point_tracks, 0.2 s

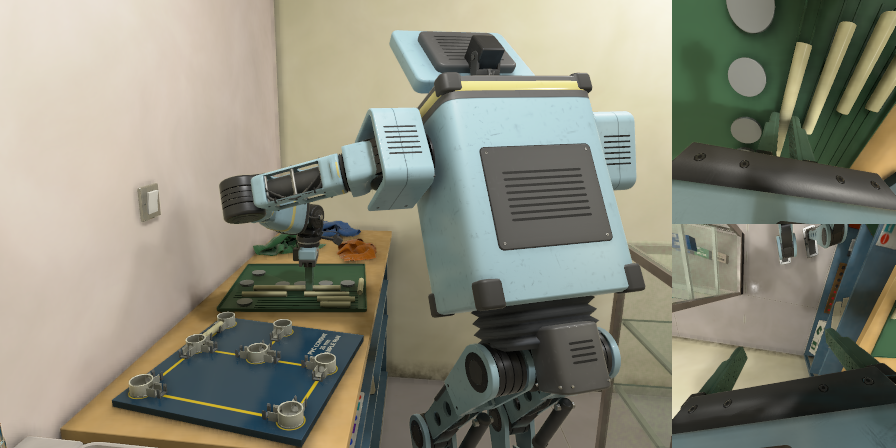R 468 -88 1398, 2 97 23, -97 7 -23, 110. L -78 179 1417, 1 98 22, -5 22 -97, 15. Base. Camera 1249, -2 -97 -23
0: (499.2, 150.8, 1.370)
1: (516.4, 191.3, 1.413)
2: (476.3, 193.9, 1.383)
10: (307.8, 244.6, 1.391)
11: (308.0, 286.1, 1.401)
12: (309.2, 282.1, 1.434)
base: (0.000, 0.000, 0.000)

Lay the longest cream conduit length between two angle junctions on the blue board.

0: (499.2, 150.8, 1.370)
1: (516.5, 191.3, 1.413)
2: (476.4, 193.8, 1.383)
10: (305.2, 236.0, 1.380)
11: (305.2, 277.4, 1.394)
12: (306.8, 274.5, 1.419)
